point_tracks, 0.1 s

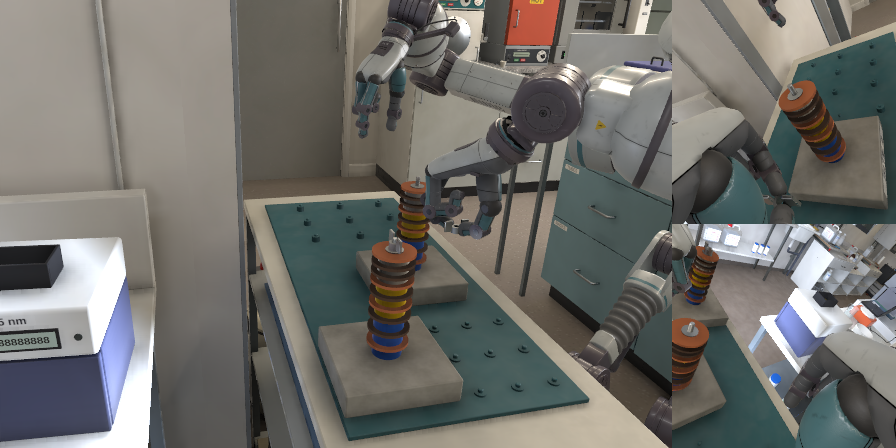R 83 -197 1106, -4 92 39, -68 26 -68, 43, tips 21 14 153, 22 101 155, 8 54 92. L 179 14 849, -5 91 40, 75 30 -59, 2, tips 25 -41 133, 27 -72 135, 9 -55 81. Camera 506, 3 -92 -39
0: (380.8, 61.9, 1.060)
1: (386.5, 122.0, 1.128)
2: (366.5, 126.4, 1.084)
3: (0.021, 0.014, 0.153)
4: (0.022, 0.101, 0.155)
5: (0.008, 0.054, 0.092)
10: (463.4, 156.7, 0.800)
11: (458.5, 234.6, 0.842)
12: (445.7, 230.1, 0.855)
13: (0.025, -0.041, 0.133)
14: (0.027, -0.072, 0.135)
15: (0.009, -0.055, 0.081)

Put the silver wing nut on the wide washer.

0: (380.7, 61.8, 1.060)
1: (386.4, 122.0, 1.128)
2: (366.4, 126.4, 1.084)
10: (439.3, 130.5, 0.826)
11: (434.2, 207.1, 0.868)
12: (423.5, 203.4, 0.880)
13: (0.024, -0.043, 0.132)
14: (0.028, -0.070, 0.134)
